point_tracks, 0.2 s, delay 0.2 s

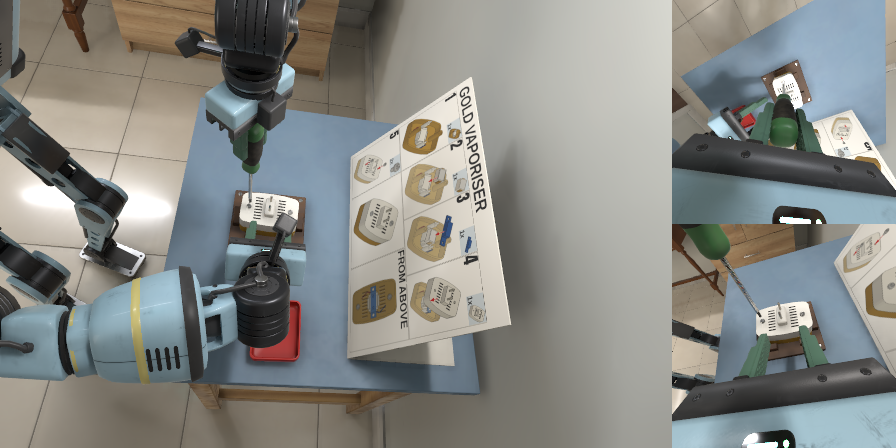R -110 11 735, -9 -45 89, 98 10 15, 42. L -124 -116 640, -18 47 87, 60 -64 47, 29. Camera 758, 18 -46 -87
0: (264.4, 269.4, 0.629)
1: (249.2, 227.9, 0.731)
2: (286.8, 231.6, 0.740)
10: (250.7, 80.1, 0.536)
11: (260.7, 132.9, 0.652)
12: (237.1, 151.7, 0.629)

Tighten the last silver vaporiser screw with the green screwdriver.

0: (264.3, 269.4, 0.629)
1: (249.1, 227.8, 0.731)
2: (286.6, 231.6, 0.741)
10: (249.7, 82.4, 0.535)
11: (246.4, 138.4, 0.643)
12: (249.3, 149.7, 0.635)
